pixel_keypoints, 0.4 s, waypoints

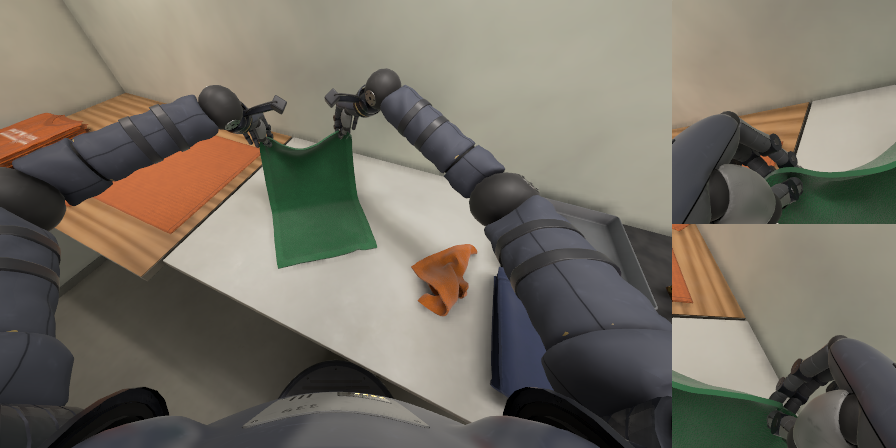R 13 -269 665, -18 47 86, -32 -86 40, 2, tips 16 41 123, 21 59 126, 4 58 125, -13 52 122, -28 53 109. L -195 -226 633, 8 42 90, 15 89 -43, 0, tips 21 -47 122, 26 -59 126, 4 -51 122, -13 -50 121, -27 -53 109. Base. Head 0 52. Camera 567, 0 -62 -78

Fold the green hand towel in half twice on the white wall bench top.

R512309532504368530502364524t504530484i499479491m500489495r500500500l500500500 L413327533431385528431378527t499473484i493523490m500503499r500500500l500500500 B500500500
